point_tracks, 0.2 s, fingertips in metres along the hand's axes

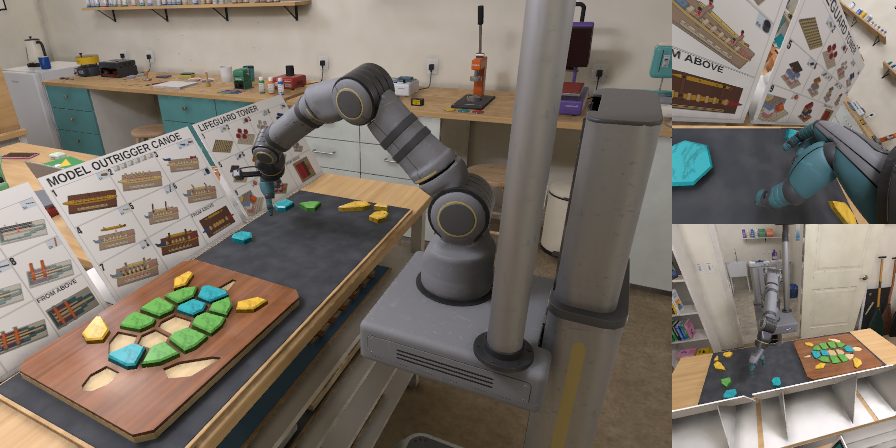R -170 -48 1277, 4 90 43, -15 -42 89, 41, tips 12 3 105, 12 76 106, 5 37 62. Base. Camera 589, -4 -90 -44
0: (264.1, 160.0, 1.225)
1: (269.2, 209.2, 1.250)
2: (268.4, 200.0, 1.304)
3 thumb: (0.012, 0.003, 0.105)
4 index: (0.012, 0.076, 0.106)
5 middle: (0.005, 0.037, 0.062)
base: (0.000, 0.000, 0.000)

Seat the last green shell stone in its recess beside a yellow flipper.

0: (286.3, 151.1, 1.285)
1: (290.5, 198.3, 1.310)
2: (289.3, 189.8, 1.364)
3 thumb: (0.013, 0.003, 0.105)
